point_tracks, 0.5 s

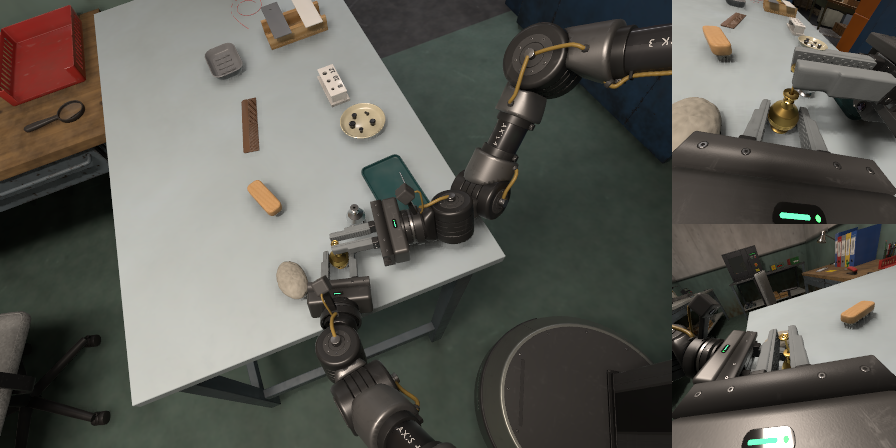R 3 34 724, -97 23 10, -15 -86 49, 14. L 6 65 781, -2 -68 74, 99 -12 -9, 38. Camera 1596, -13 -45 -88
0: (402.1, 227.0, 0.712)
1: (338.2, 250.4, 0.716)
2: (335.3, 233.8, 0.732)
10: (339.5, 307.4, 0.693)
11: (353.0, 254.6, 0.779)
12: (323.3, 257.9, 0.784)

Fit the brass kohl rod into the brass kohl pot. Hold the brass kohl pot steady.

0: (402.0, 230.4, 0.723)
1: (338.9, 252.4, 0.728)
2: (336.4, 237.9, 0.743)
10: (339.7, 307.4, 0.693)
11: (351.5, 254.7, 0.779)
12: (324.9, 257.7, 0.784)
